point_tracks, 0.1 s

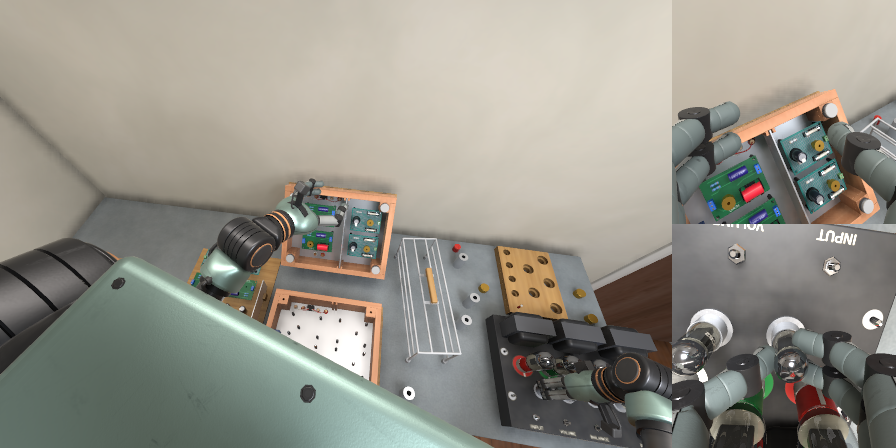R 523 399 665, -5 56 83, -100 -1 -6, 9, tips 0 -12 144, 12 14 145, -12 14 145. L -15 -59 630, 57 -39 72, 76 59 -28, 59, tips 0 39 146, 12 -37 147, -12 -37 147. Base. Camera 1681, 0 -56 -83
0: (593.8, 385.2, 0.566)
1: (558.2, 388.9, 0.666)
2: (546.8, 389.2, 0.665)
3: (0.000, -0.012, 0.144)
4: (0.012, 0.014, 0.145)
5: (-0.012, 0.014, 0.145)
10: (292.7, 217.0, 0.544)
11: (341.8, 207.1, 0.619)
12: (315.6, 187.5, 0.641)
13: (0.000, 0.039, 0.146)
14: (0.012, -0.037, 0.147)
15: (-0.012, -0.037, 0.147)
base: (0.000, 0.000, 0.000)

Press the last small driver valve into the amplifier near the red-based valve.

0: (589.4, 386.2, 0.575)
1: (553.1, 389.8, 0.675)
2: (545.3, 389.9, 0.674)
3: (0.000, 0.023, 0.120)
4: (0.012, -0.015, 0.130)
5: (-0.012, -0.016, 0.130)
10: (293.1, 216.8, 0.543)
11: (342.2, 207.1, 0.619)
12: (315.9, 187.4, 0.641)
14: (0.012, -0.038, 0.147)
15: (-0.012, -0.038, 0.147)
